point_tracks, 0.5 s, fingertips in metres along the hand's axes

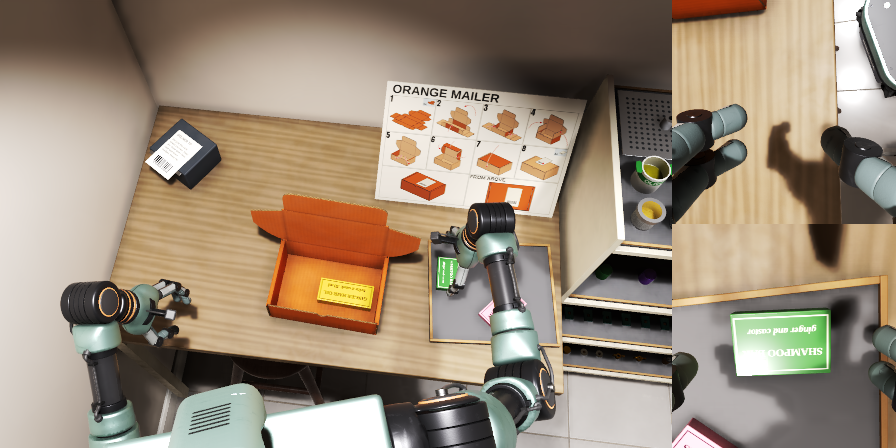R 254 89 1424, -15 41 90, 10 -90 42, 102, tips 0 -60 146, 12 59 147, -12 59 147. L -310 175 1266, 36 20 91, -21 97 -13, 43, tips 0 31 145, 12 -29 147, -12 -30 146. Base. Camera 1398, 0 -42 -91
0: (469.6, 243.1, 1.316)
1: (450.5, 290.3, 1.398)
2: (452.1, 238.3, 1.450)
3 thumb: (0.000, -0.060, 0.146)
4 index: (0.012, 0.059, 0.147)
5 middle: (-0.012, 0.059, 0.147)
10: (135.7, 307.8, 1.157)
11: (171.4, 329.1, 1.262)
12: (179.2, 297.1, 1.270)
13 thumb: (0.000, 0.031, 0.145)
14 index: (0.012, -0.029, 0.147)
15 middle: (-0.012, -0.030, 0.146)
base: (0.000, 0.000, 0.000)

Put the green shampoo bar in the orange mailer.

0: (466.4, 251.3, 1.348)
1: (448.0, 293.7, 1.434)
2: (449.4, 249.1, 1.479)
3 thumb: (0.000, -0.054, 0.146)
4 index: (0.012, 0.049, 0.147)
5 middle: (-0.012, 0.049, 0.147)
10: (135.6, 307.9, 1.157)
11: (171.3, 329.3, 1.262)
12: (179.2, 296.9, 1.270)
14 index: (0.012, -0.030, 0.147)
15 middle: (-0.012, -0.030, 0.147)
